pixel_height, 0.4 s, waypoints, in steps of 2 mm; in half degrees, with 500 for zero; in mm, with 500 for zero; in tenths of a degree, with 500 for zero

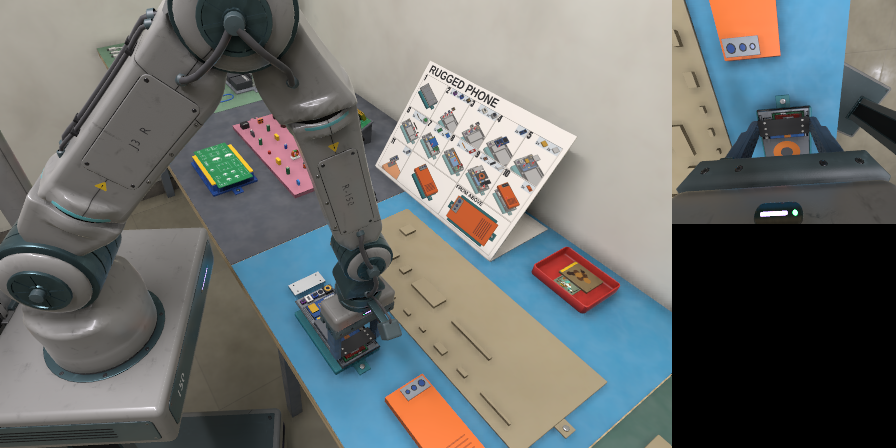R 33 666 433, 0 100 0, -85 0 -53, 70. Base. Camera 1523, 0 68 74, 100 0 0

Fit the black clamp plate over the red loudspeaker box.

R355342424500500500490 B499500499
